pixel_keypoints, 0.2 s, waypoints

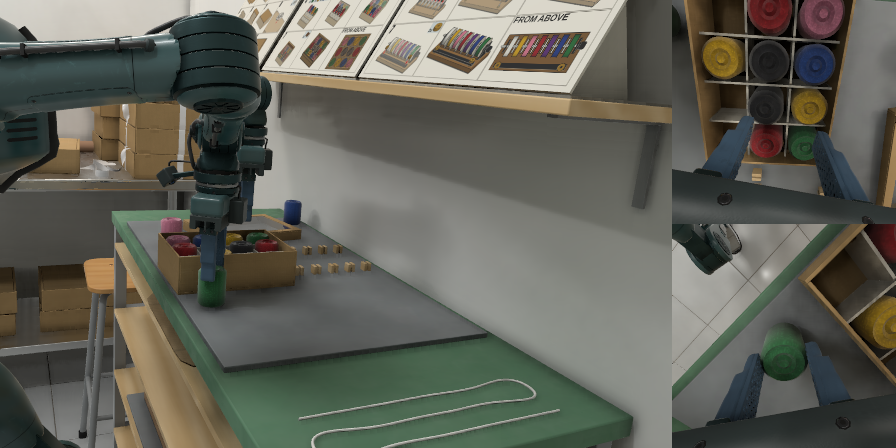R -190 68 969, -9 97 23, 8 -22 97, 41. L -169 -25 1135, -9 97 23, -30 -24 92, 57. Base. Camera 369, 9 -97 -22

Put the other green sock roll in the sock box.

R380421498371542503381530493 L402379507395470508404485510
